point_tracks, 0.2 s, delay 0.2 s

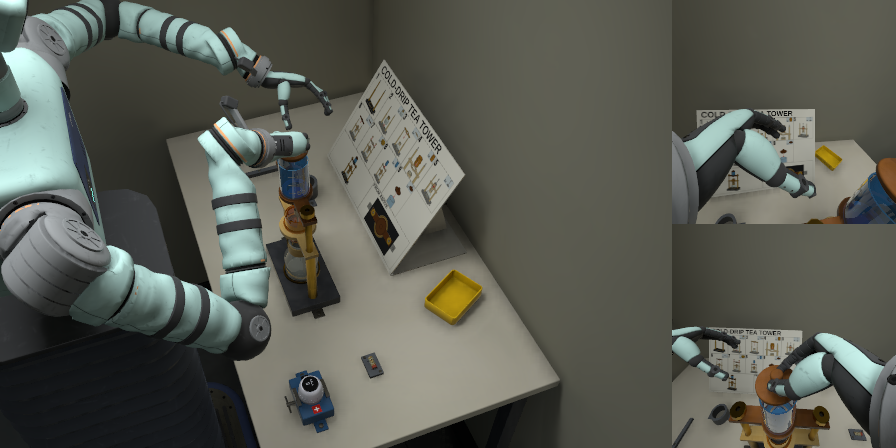R -81 -144 1280, -3 -3 100, 100 -4 3, 5, tips 13 27 105, 13 52 105, 5 38 53. L -55 -212 1386, 40 92 4, -86 39 -33, 77, tips 13 5 104, 18 -84 105, 3 -84 105. Base. Camera 2012, -1 -67 -75
0: (288.1, 138.4, 1.160)
1: (283.9, 144.5, 1.280)
2: (297.7, 143.9, 1.281)
3: (0.013, 0.027, 0.105)
4: (0.013, 0.052, 0.105)
5: (0.005, 0.038, 0.053)
10: (282.9, 59.6, 1.381)
11: (285.6, 124.2, 1.370)
12: (328.3, 107.7, 1.402)
13: (0.013, 0.005, 0.104)
14: (0.018, -0.084, 0.105)
15: (0.003, -0.084, 0.105)
base: (0.000, 0.000, 0.000)

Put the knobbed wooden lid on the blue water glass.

0: (288.7, 142.5, 1.164)
1: (285.7, 147.8, 1.284)
2: (296.6, 147.4, 1.284)
3: (0.014, 0.035, 0.102)
4: (0.014, 0.043, 0.102)
10: (283.2, 59.9, 1.380)
11: (285.8, 124.5, 1.369)
12: (328.6, 108.0, 1.401)
13: (0.013, 0.006, 0.104)
15: (0.003, -0.083, 0.105)
